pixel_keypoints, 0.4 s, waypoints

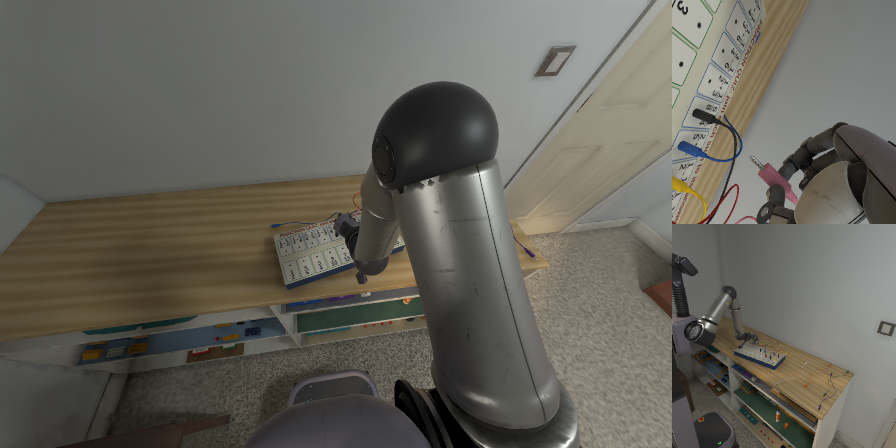R 48 -2 633, 38 -22 90, -86 -43 26, 0, tips 15 29 90, 16 47 91, 6 37 53, -8 36 47. Base. Head -8 52. Camera 674, 0 -61 -79

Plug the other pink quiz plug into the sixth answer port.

R503535663523510618520507615t502515492i504484489m500500500r500500500 B500500500
